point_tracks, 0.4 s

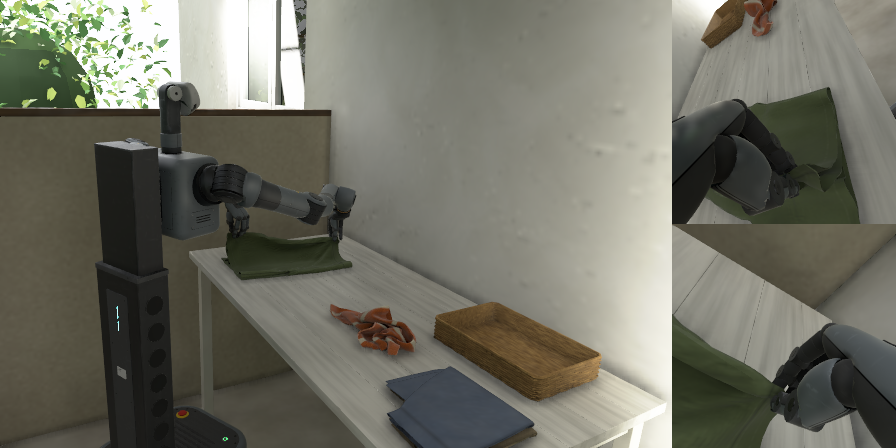R -8 57 2253, -4 97 25, -22 -25 94, 0, tips 17 42 123, 25 58 124, 6 56 125, -13 51 121. L -399 42 2149, -10 95 30, -78 -27 57, 0, tips 15 -34 123, 24 -48 124, 6 -48 125, -13 -48 121. Base. Camera 1548, 4 -96 -27
0: (334.3, 208.6, 2.223)
1: (333.7, 237.4, 2.243)
2: (332.7, 236.1, 2.262)
3: (0.017, 0.042, 0.123)
4: (0.025, 0.058, 0.124)
5: (0.006, 0.056, 0.125)
6: (-0.013, 0.051, 0.121)
10: (235.7, 204.5, 2.113)
11: (232.6, 232.8, 2.155)
12: (235.9, 234.2, 2.144)
13: (0.015, -0.034, 0.123)
14: (0.024, -0.048, 0.124)
15: (0.006, -0.048, 0.125)
16: (-0.013, -0.048, 0.121)
base: (0.000, 0.000, 0.000)

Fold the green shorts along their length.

0: (332.4, 213.4, 2.243)
1: (331.7, 241.9, 2.263)
2: (330.7, 240.6, 2.282)
3: (0.022, 0.076, 0.103)
4: (0.023, 0.039, 0.115)
5: (0.006, 0.043, 0.118)
10: (233.8, 210.9, 2.145)
11: (230.7, 238.6, 2.187)
12: (234.0, 240.1, 2.176)
13: (0.022, -0.073, 0.104)
14: (0.022, -0.027, 0.113)
15: (0.006, -0.036, 0.118)
base: (0.000, 0.000, 0.001)
